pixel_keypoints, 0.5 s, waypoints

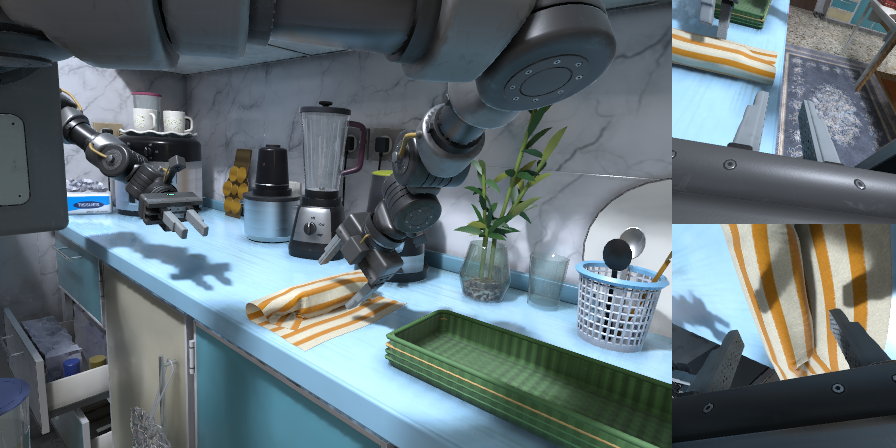R 6 98 740, -50 64 59, 51 76 -40, 84. L -269 11 793, 66 46 -60, -70 9 -70, 31. Camera 297, 5 -98 -19

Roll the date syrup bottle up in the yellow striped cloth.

R494496602472581549508604521 L330467502344510502369506502
